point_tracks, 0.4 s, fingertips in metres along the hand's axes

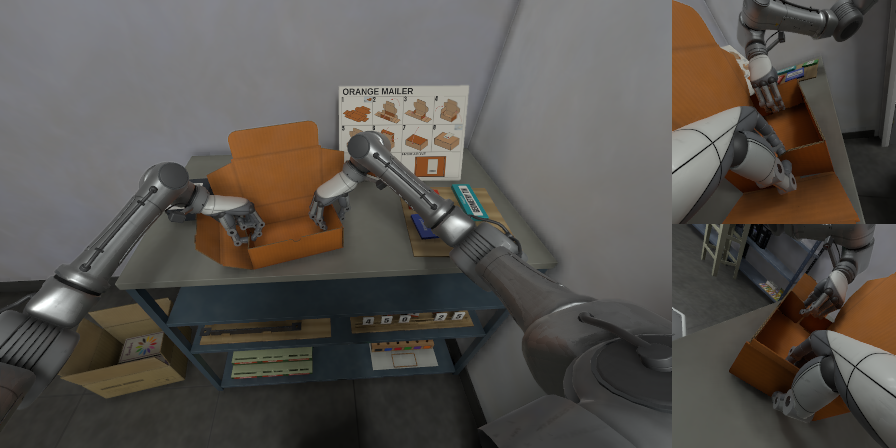R -12 -4 785, 0 72 69, -96 18 -20, 20, tips 16 36 132, 25 72 135, 6 73 134, -11 73 131. L -215 41 720, 24 80 55, -86 44 -27, 0, tips 18 -42 122, 20 -57 124, 7 -48 68, -11 -47 59. Base. Head -19 44. Camera 1408, 0 -72 -69
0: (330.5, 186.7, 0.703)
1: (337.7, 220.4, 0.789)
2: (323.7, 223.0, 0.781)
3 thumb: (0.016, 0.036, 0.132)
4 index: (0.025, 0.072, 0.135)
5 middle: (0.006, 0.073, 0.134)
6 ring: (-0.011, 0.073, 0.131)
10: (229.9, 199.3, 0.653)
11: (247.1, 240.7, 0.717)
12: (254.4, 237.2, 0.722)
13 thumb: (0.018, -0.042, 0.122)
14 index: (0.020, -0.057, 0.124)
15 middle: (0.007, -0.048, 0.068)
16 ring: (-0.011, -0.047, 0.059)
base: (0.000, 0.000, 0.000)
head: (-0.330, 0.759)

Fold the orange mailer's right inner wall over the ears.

0: (331.3, 186.2, 0.704)
1: (335.3, 220.5, 0.789)
2: (327.5, 221.9, 0.785)
3 thumb: (0.018, 0.062, 0.122)
4 index: (0.023, 0.051, 0.128)
5 middle: (0.006, 0.066, 0.132)
6 ring: (-0.011, 0.068, 0.130)
10: (230.4, 201.7, 0.658)
11: (247.6, 242.9, 0.721)
12: (254.9, 239.4, 0.726)
13 thumb: (0.019, -0.054, 0.118)
14 index: (0.021, -0.046, 0.117)
16 ring: (-0.011, -0.047, 0.060)
head: (-0.328, 0.759)
